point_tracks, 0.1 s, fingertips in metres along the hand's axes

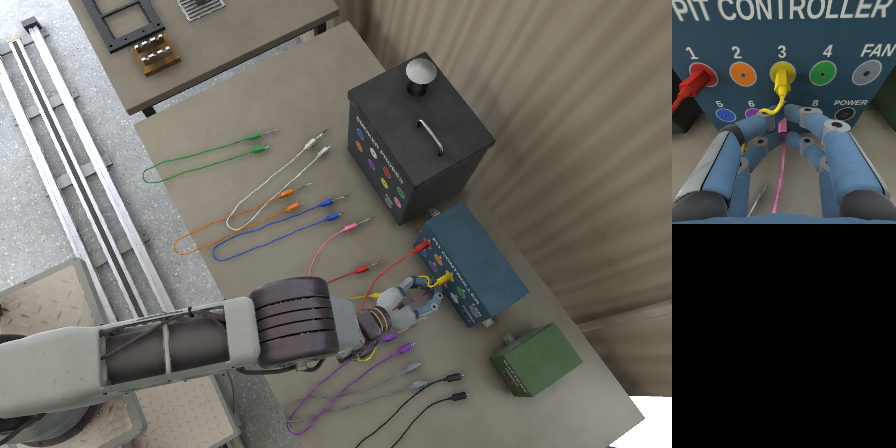R 220 152 1117, 80 -34 50, 52 80 -29, 0, tips 18 -5 146, 18 6 146, -18 9 147, -18 -10 147. Base. Camera 1175, 0 -32 -95
0: (391.8, 310.7, 1.057)
1: (427.6, 284.8, 1.119)
2: (432.6, 292.1, 1.114)
3 thumb: (0.018, -0.005, 0.146)
4 index: (0.018, 0.006, 0.146)
5 middle: (-0.018, 0.009, 0.147)
6 ring: (-0.018, -0.010, 0.147)
base: (0.000, 0.000, 0.000)

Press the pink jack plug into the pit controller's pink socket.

0: (396.4, 308.0, 1.058)
1: (432.0, 282.2, 1.120)
2: (437.0, 289.5, 1.115)
3 thumb: (0.018, 0.003, 0.141)
4 index: (0.018, -0.006, 0.140)
5 middle: (-0.018, -0.006, 0.140)
6 ring: (-0.018, 0.006, 0.140)
